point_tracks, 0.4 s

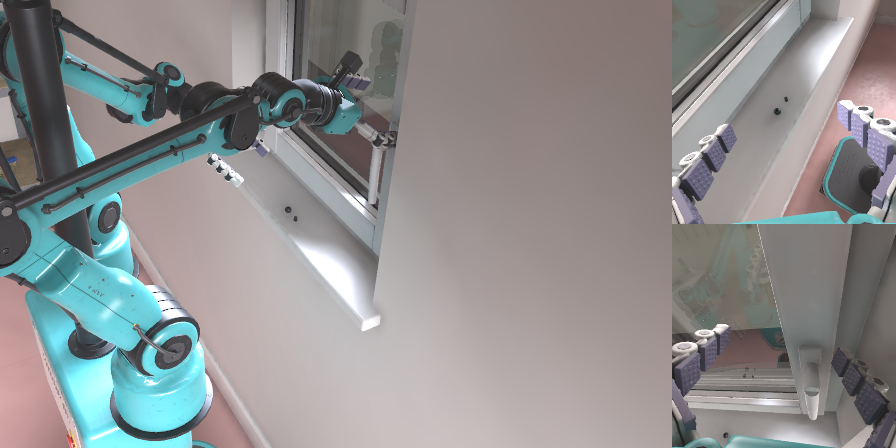R 85 -196 1214, 67 -6 74, 48 79 -37, 116. L -175 -119 1500, 71 68 19, -34 56 -76, 116. Camera 947, 7 -79 -61
0: (337.8, 105.2, 1.125)
1: (364.3, 81.5, 1.239)
2: (404.4, 138.9, 1.188)
10: (211.7, 127.8, 1.478)
11: (239.1, 183.8, 1.449)
12: (266.2, 152.2, 1.552)

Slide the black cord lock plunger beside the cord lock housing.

0: (338.0, 105.2, 1.125)
1: (364.5, 81.6, 1.239)
2: (404.6, 138.9, 1.188)
10: (209.3, 125.5, 1.477)
11: (236.7, 181.4, 1.448)
12: (263.9, 150.1, 1.550)
